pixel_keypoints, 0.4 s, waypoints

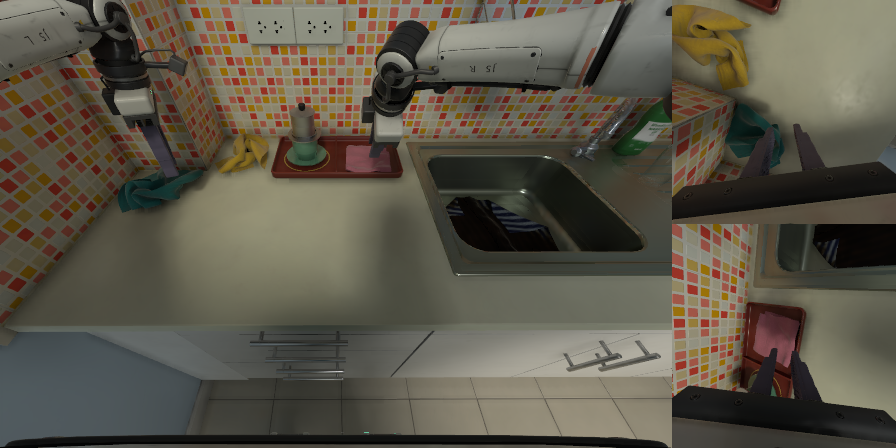R 94 -189 590, 0 17 99, 0 99 -17, 25. L -373 -131 540, -10 68 73, 48 68 -56, 36. Base. Head 0 49. Camera 428, 0 -66 -75

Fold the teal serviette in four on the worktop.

R547339500 L297348537335430544323417524 B500500500 E500499
